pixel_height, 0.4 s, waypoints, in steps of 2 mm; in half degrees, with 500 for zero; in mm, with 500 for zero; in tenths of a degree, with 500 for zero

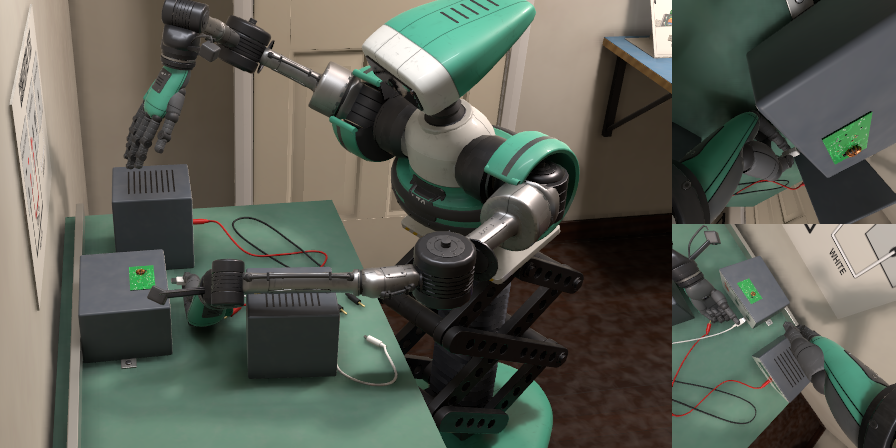R -231 685 1497, 36 91 23, -76 42 -49, 30, tips 55 104 74, 27 143 97, 5 153 102, -18 145 97, -40 123 85. L -215 884 1342, -37 5 93, 2 -100 6, 0, tips 15 -37 124, 17 -55 125, 6 -45 63, -10 -43 56, -22 -42 50. Base. Camera 1710, 2 49 87, 100 -5 0

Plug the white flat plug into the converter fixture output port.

R186140512500500499499t501500501i500499501m500499501r500499501 L185283413502501494500t508473488i504525487m500500501r500501500l501500500 B500500500
